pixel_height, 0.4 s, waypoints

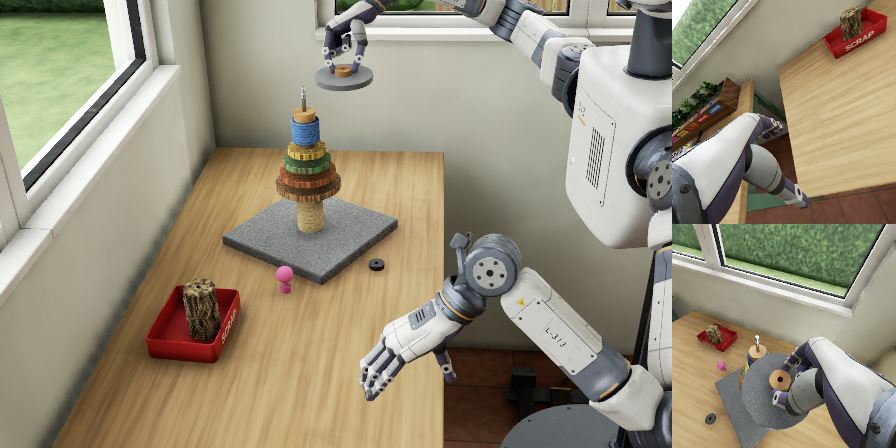R -2 595 1630, -3 88 -47, -100 0 8, 17, tips 15 25 124, 15 69 125, 7 45 62, -10 42 56, -22 42 51. L 80 796 896, 0 100 0, 100 0 10, 96, tips 15 12 123, 21 -106 124, 4 -106 125, -13 -107 122, -28 -104 102. Base. Camera 958, -2 51 86, 100 3 0

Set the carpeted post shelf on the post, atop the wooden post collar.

R311060399499507501485t503524492i504476492m500499501r500500500l500500500 L408377162500500500500 B500500500
